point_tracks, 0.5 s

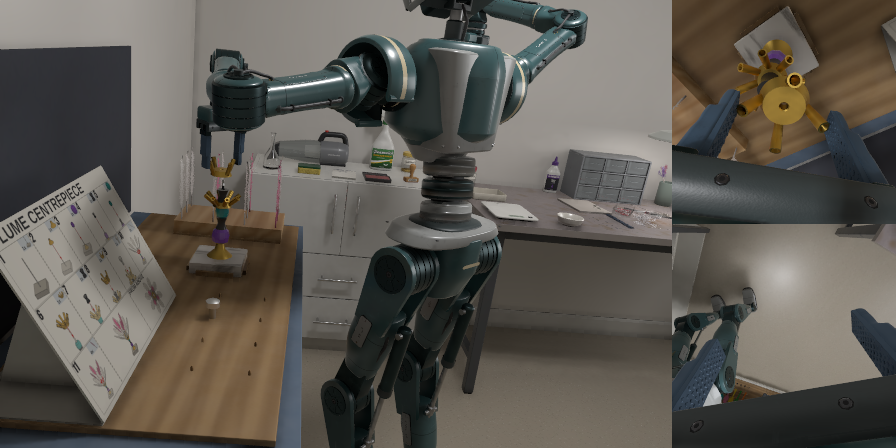R 408 -467 1791, -11 95 30, 74 -12 66, 110. L -254 -140 1280, -12 93 34, -68 17 -71, 74. Base. Camera 548, 11 -95 -30
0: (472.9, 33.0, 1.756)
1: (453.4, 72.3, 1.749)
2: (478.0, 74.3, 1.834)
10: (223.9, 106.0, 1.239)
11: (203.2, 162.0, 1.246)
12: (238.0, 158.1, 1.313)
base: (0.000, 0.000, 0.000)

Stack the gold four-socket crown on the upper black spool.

0: (473.0, 33.0, 1.756)
1: (453.5, 72.3, 1.748)
2: (478.1, 74.4, 1.834)
10: (226.0, 109.1, 1.268)
11: (208.0, 163.8, 1.274)
12: (238.4, 161.1, 1.334)
